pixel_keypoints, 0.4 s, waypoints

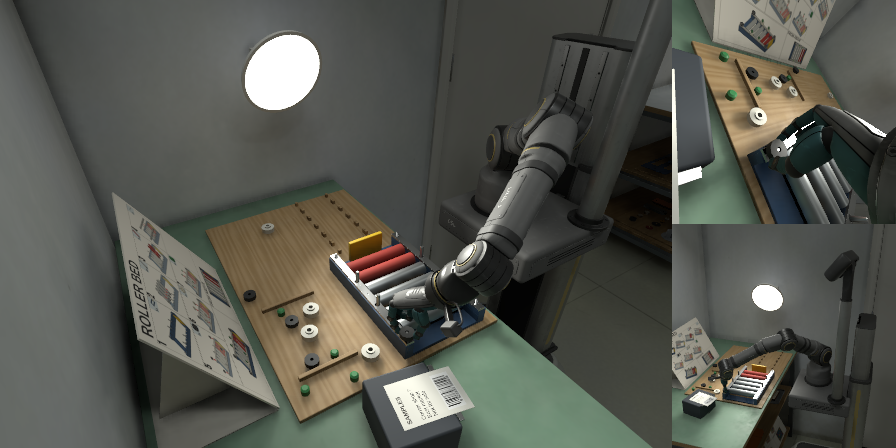R 127 195 750, 4 83 56, -82 -30 49, 12, tips 8 21 104, 15 54 105, 6 38 53. Base. Camera 647, -4 -83 -55

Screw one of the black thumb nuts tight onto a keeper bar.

R573584500579666497559651504t502491500i499510500m500499504 B500500500
